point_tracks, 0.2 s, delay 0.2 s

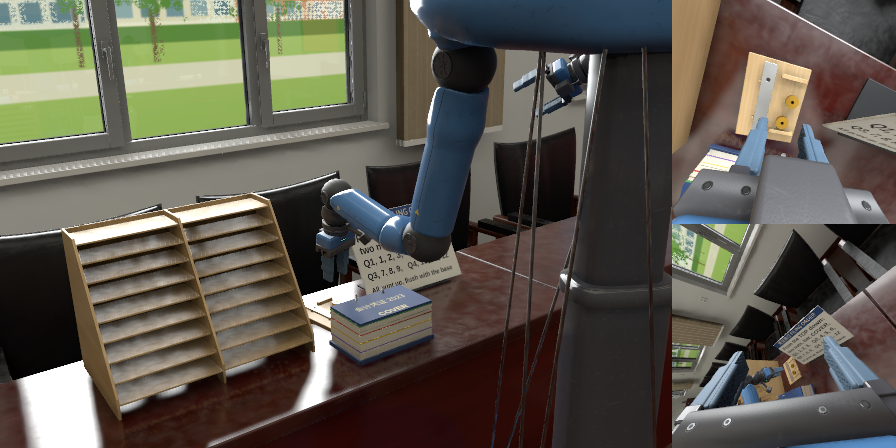R 501 -324 1714, -72 38 58, 68 55 48, 94. L -2 124 1701, -2 88 48, 70 -33 64, 40. Base. Camera 1509, -3 -95 -30
0: (571.3, 74.2, 1.644)
1: (516.3, 83.7, 1.687)
2: (540.2, 111.9, 1.741)
10: (335.1, 230.6, 1.643)
11: (342.3, 266.9, 1.720)
12: (325.9, 275.8, 1.681)
base: (0.000, 0.000, 0.000)

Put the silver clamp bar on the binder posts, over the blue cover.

10: (320.5, 242.9, 1.668)
11: (331.0, 283.7, 1.723)
12: (313.3, 290.3, 1.685)
